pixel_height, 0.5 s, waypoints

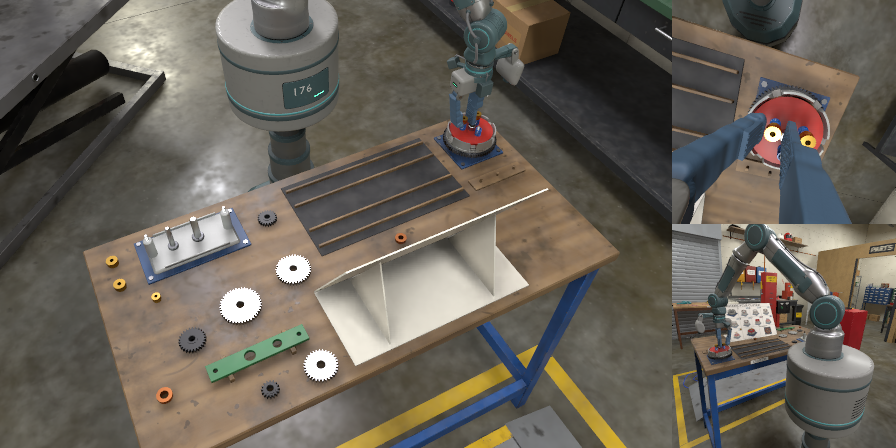R 320 998 1175, 0 100 0, 90 0 44, 24. Base. Camera 1084, -1 77 64, 100 1 0

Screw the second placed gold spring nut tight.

R463116085500368500500
